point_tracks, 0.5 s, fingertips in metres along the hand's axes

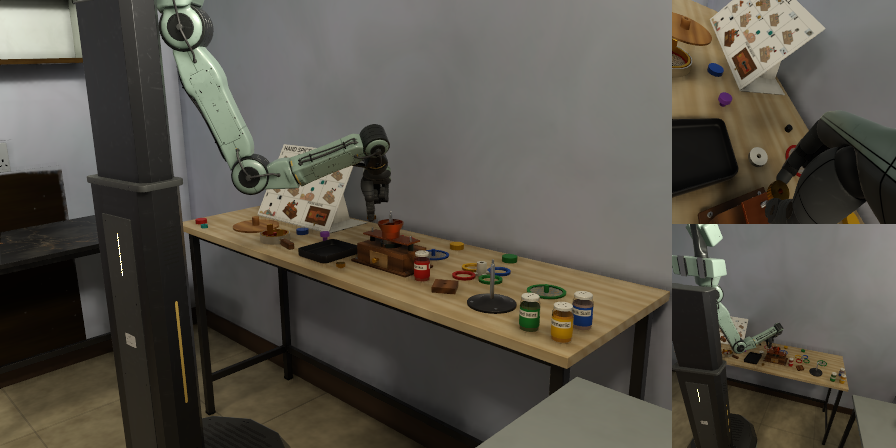R 105 -31 1826, 2 97 26, 14 -26 96, 9, tips 20 36 148, 21 74 150, 8 53 76, -13 51 68. Base. Camera 1391, -3 -97 -25
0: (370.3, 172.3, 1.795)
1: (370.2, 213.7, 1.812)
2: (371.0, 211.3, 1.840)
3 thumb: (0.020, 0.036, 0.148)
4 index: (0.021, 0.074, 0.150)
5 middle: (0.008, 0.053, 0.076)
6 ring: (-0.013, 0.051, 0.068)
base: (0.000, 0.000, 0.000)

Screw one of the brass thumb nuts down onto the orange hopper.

0: (370.9, 177.8, 1.798)
1: (371.2, 218.7, 1.819)
2: (371.8, 217.1, 1.838)
3 thumb: (0.021, 0.049, 0.144)
4 index: (0.023, 0.061, 0.146)
